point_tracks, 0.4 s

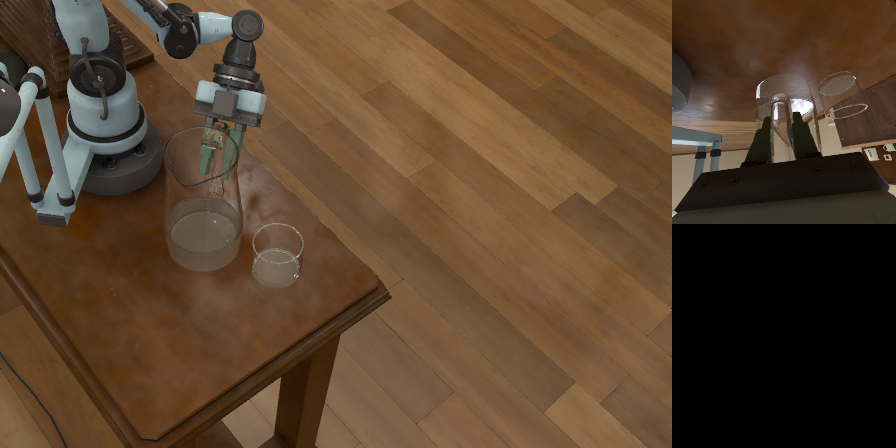R -180 -85 1133, -22 97 12, 97 22 -3, 26. Camera 947, 12 -63 -77
0: (232.3, 88.6, 1.119)
1: (201.6, 163.6, 1.133)
2: (230.8, 170.3, 1.132)

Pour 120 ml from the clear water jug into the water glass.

0: (232.4, 89.1, 1.120)
1: (209.7, 165.9, 1.133)
2: (222.5, 168.9, 1.132)
